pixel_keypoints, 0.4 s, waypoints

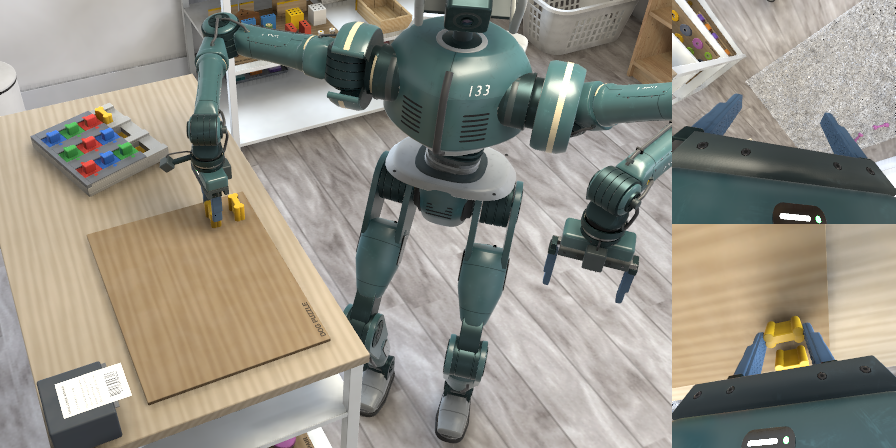R -269 -36 1800, -3 73 68, -43 -62 66, 51. L 417 103 1392, -2 74 67, 94 24 -23, 110. Base. Camera 2092, 2 -74 -67

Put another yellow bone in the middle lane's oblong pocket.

R363371490373452492362425489 L761512500 B500500500
